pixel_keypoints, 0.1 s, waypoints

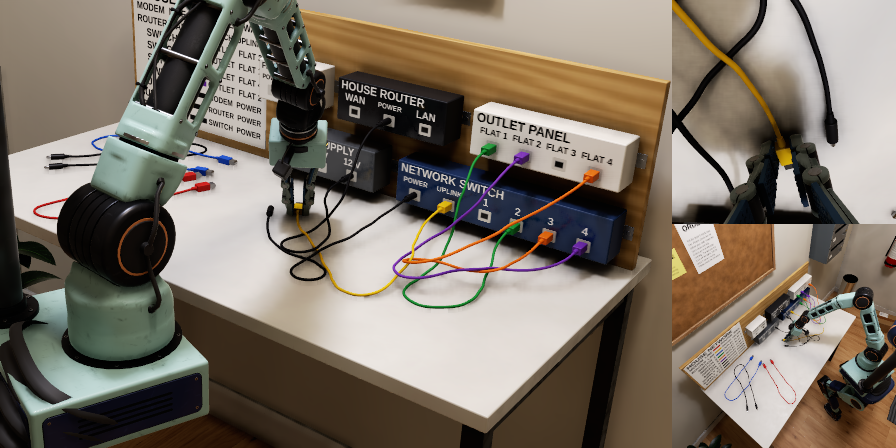R -68 -37 1717, -3 65 76, -100 -5 0, 15. Base. Camera 1492, 4 -91 -41

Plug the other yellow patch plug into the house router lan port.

R463375489467448490456446490 B500500500
